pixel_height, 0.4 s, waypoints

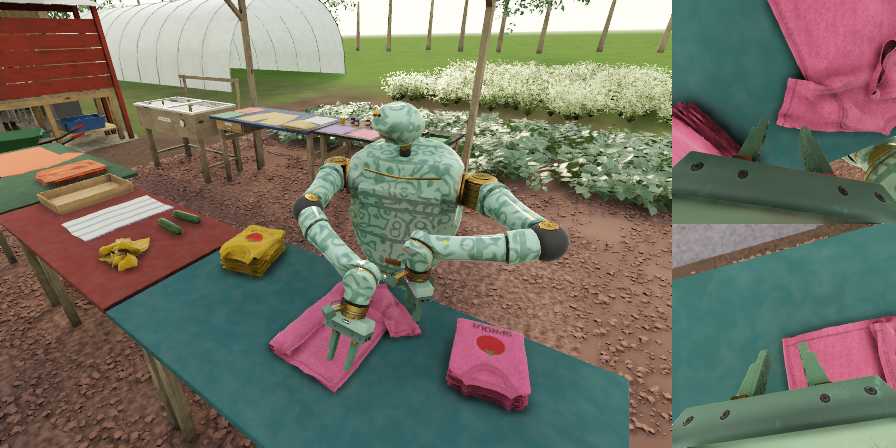R -5 700 594, -27 89 -36, -81 -1 59, 40. L 203 690 754, -2 100 1, -21 -1 98, 43. Base. Camera 786, -1 48 88, 100 2 0

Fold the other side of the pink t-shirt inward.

R339378018499500500500 L409330017500500499500 B500500500
